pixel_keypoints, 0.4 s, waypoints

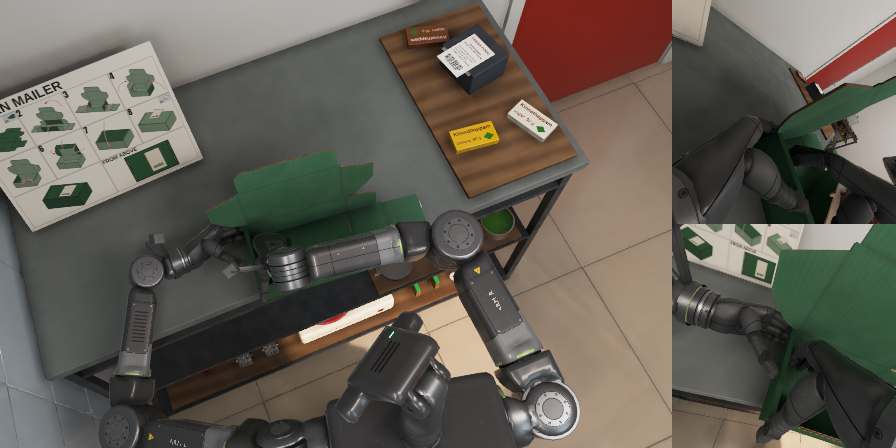R -158 95 1365, -21 53 82, -19 -85 49, 96, tips 17 -18 121, 17 99 126, 4 97 125, -13 94 121, -28 95 107. L -179 42 1372, 99 16 2, -11 77 -63, 96, tips 16 12 123, 20 -103 125, 4 -107 125, -12 -109 121, -28 -105 102. Base. Camera 2191, -4 -41 -91

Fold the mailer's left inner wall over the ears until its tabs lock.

R431520504428597505421531502t498520505i504497501m500500500r500500500l500500500 L364528489421562500422502495t500500501i501512503m502508502r500505502l499500501
